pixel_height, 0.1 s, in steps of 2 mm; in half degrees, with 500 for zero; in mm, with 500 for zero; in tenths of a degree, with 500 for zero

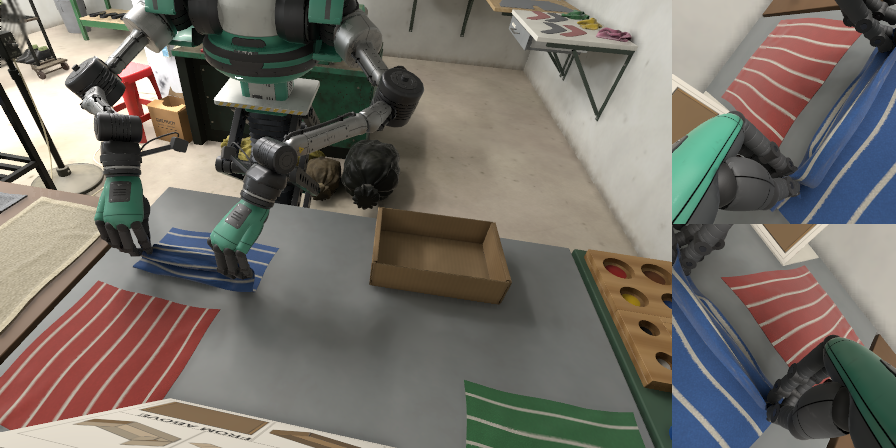R -345 513 519, -2 100 -1, 18 0 -98, 0, tips 16 38 126, 22 52 126, 4 52 126, -13 47 121, -28 49 109. L -163 514 476, 0 100 -1, 60 1 80, 0, tips 15 -40 126, 21 -52 126, 3 -51 126, -13 -47 121, -28 -49 109. Base. Camera 1357, 3 65 76, 100 -5 0

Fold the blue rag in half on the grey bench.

R150242419500500500500t501520492i498488495m500494498r500501500l500501500 L239262418500500500500t502480493i499512496m501505497r500500500l500500500 B500500500
